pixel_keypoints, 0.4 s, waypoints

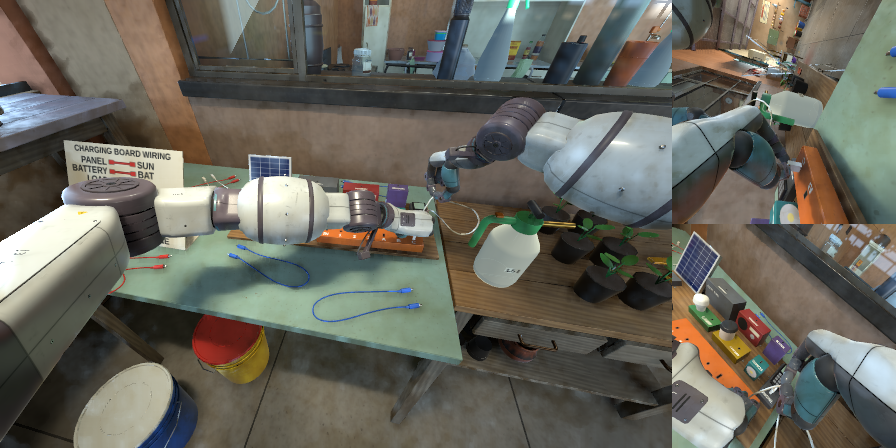R 272 -75 668, 1 75 66, -17 -65 74, 0, tips 24 48 134, 28 64 136, 9 56 80. L 235 20 726, 33 14 93, -94 5 33, 0, tips 19 -49 152, 24 -69 156, 9 -56 79. Base. Camera 573, 0 -75 -66

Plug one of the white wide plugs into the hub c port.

R611397501600462496595454505t501505498i501495497m500499501 L576501508573511507580511508t504489497i502516495m500500500 B500500500
